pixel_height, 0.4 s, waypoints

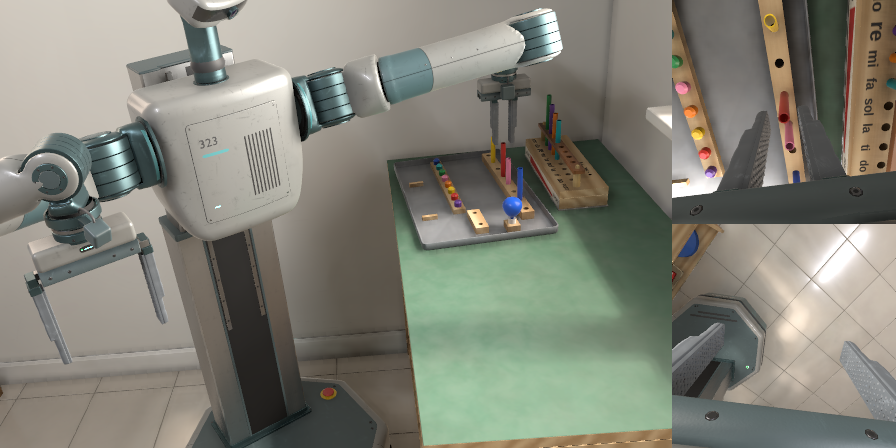R -382 545 751, 0 100 0, -85 0 -53, 128. L 372 696 1669, 0 100 0, 100 0 7, 32. Base. Camera 833, -6 48 88, 99 12 0

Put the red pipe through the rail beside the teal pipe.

R114331288500500500500 L502152093500500500500 B500500500
